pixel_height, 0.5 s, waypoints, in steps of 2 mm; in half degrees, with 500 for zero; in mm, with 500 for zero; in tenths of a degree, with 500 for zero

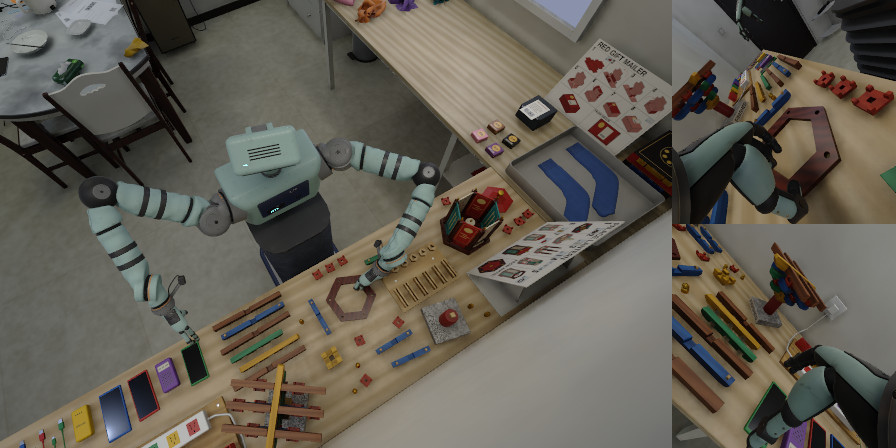R -516 1098 189, 0 100 0, 50 0 -86, 81, tips 13 -10 103, 18 89 104, 3 90 105. L 58 1221 357, 0 100 0, 81 -1 59, 27, tips 13 -12 90, 13 -66 91, 5 -36 63. Base. Camera 2052, -4 90 44, 100 4 0

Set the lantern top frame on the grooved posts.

R190325477500500500500 L364287389500499500500t500500500i500500500m500500501 B500499500
